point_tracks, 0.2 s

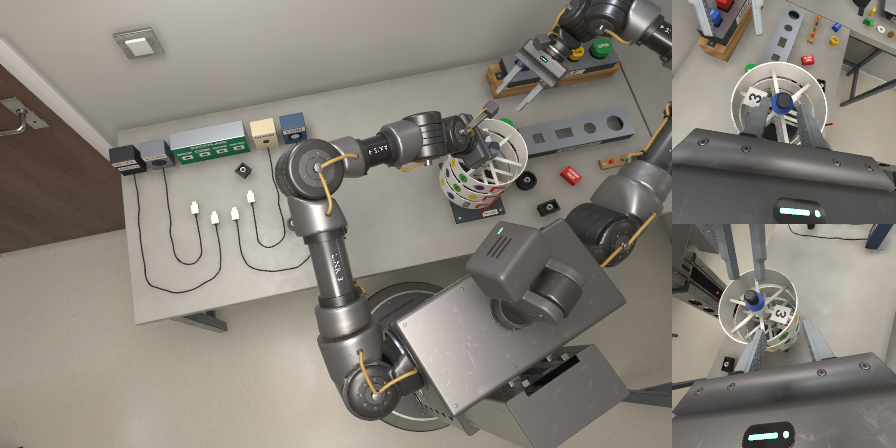R 410 -296 1129, -53 65 54, -66 -72 21, 52. L 349 -183 1106, 66 -5 75, 37 89 -26, 38. Base. Camera 1269, 0 -28 -96
0: (549.6, 53.4, 1.063)
1: (521.4, 106.7, 1.121)
2: (498.8, 86.5, 1.136)
10: (463.2, 139.4, 1.016)
11: (492.9, 154.4, 1.098)
12: (481.5, 132.7, 1.113)
base: (0.000, 0.000, 0.000)

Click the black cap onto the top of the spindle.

0: (549.4, 53.5, 1.063)
1: (521.3, 106.9, 1.121)
2: (498.7, 86.7, 1.136)
10: (459.0, 134.3, 0.979)
11: (490.3, 150.3, 1.061)
12: (478.6, 128.0, 1.076)
